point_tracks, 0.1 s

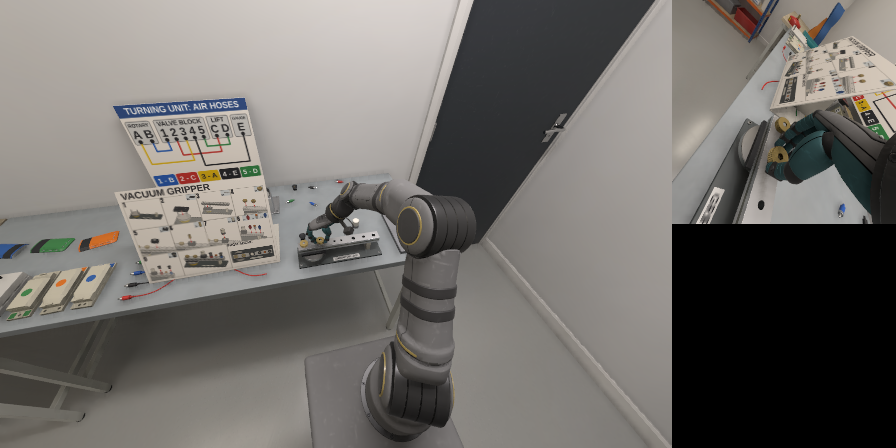R -55 55 753, 1 70 72, -100 -6 6, 21, tips 12 21 104, 18 53 105, 4 55 105. Base. Camera 1518, 0 -69 -72
0: (316.3, 213.4, 0.666)
1: (324.7, 239.7, 0.751)
2: (312.6, 239.0, 0.754)
3: (0.012, 0.021, 0.104)
4: (0.018, 0.053, 0.105)
5: (0.004, 0.055, 0.105)
base: (0.000, 0.000, 0.000)

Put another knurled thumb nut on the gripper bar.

0: (315.7, 213.3, 0.667)
1: (320.9, 241.0, 0.748)
2: (315.1, 237.5, 0.759)
3: (0.014, 0.036, 0.100)
4: (0.017, 0.046, 0.103)
5: (0.003, 0.051, 0.104)
